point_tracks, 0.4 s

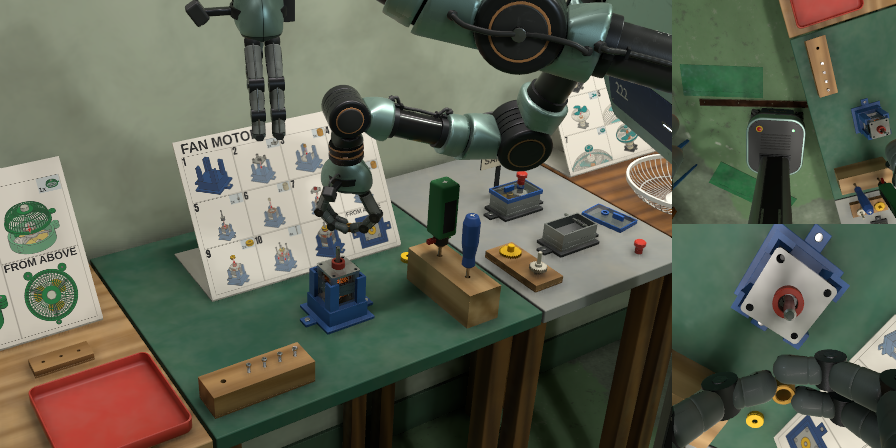R 21 12 1620, 2 84 55, -93 -18 31, 3, tips 0 -13 130, 12 3 128, -12 11 131. L -92 -147 1110, -2 87 50, -20 -49 85, 126, tips 0 75 145, 12 -74 147, -12 -74 147. Base. Camera 964, 1 -87 -49
0: (345.6, 171.1, 1.554)
1: (352.8, 230.8, 1.616)
2: (340.8, 228.5, 1.623)
3: (0.000, -0.013, 0.130)
4: (0.012, 0.003, 0.128)
5: (-0.012, 0.011, 0.131)
10: (257.2, 4.7, 1.050)
11: (252.6, 80.5, 1.172)
12: (267.8, 125.9, 1.048)
13: (0.000, 0.075, 0.145)
14: (0.012, -0.074, 0.147)
15: (-0.012, -0.074, 0.147)
base: (0.000, 0.000, 0.000)

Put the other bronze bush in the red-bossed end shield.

0: (340.0, 179.2, 1.540)
1: (345.7, 238.7, 1.604)
2: (335.3, 236.2, 1.610)
3: (0.000, -0.007, 0.127)
5: (-0.012, 0.002, 0.127)
10: (257.6, 4.6, 1.050)
11: (252.9, 80.5, 1.172)
12: (268.1, 125.8, 1.048)
